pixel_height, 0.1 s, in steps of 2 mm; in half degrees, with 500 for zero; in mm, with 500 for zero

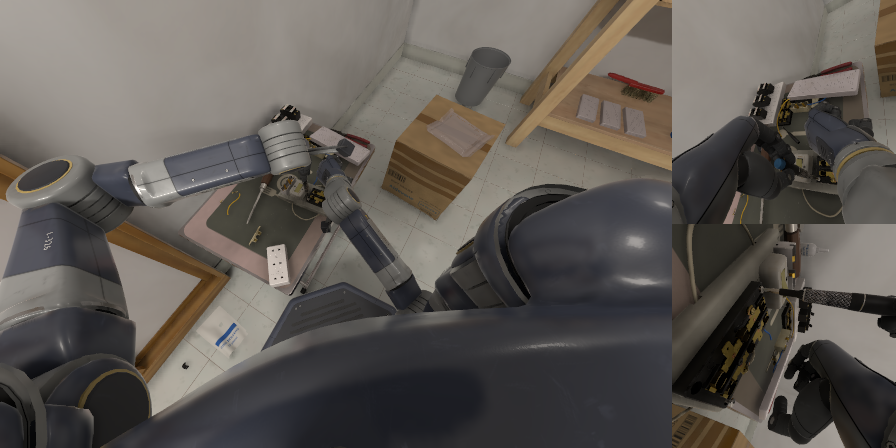R 17 559 449, 48 59 65, -80 0 60, 13, tips 18 27 106, 18 67 108, 7 44 74, -10 40 66, -21 39 59. L -82 468 372, -2 100 1, 13 1 -99, 4, tips 13 -37 124, 23 -54 125, 6 -59 125, -10 -43 56, -22 -42 51. Camera 1082, 0 90 44, 100 0 0

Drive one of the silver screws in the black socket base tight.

R340172262500500500501t500500500m500500500r500500500l500500500 L303172307500445501496t503485495i499505498m500510496r500500500l501501501
